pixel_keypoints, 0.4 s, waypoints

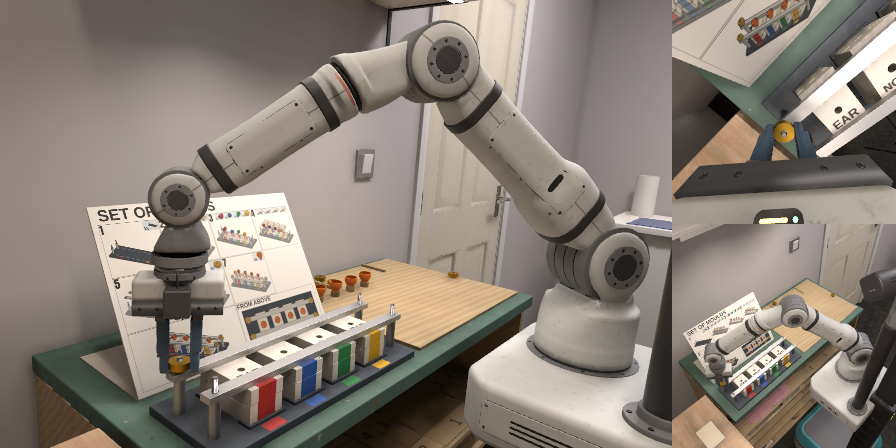R -209 184 667, -6 98 18, 98 2 21, 27. Base. Camera 1286, 6 -98 -18

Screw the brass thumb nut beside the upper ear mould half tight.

R344575502329702508360705495 B500500500
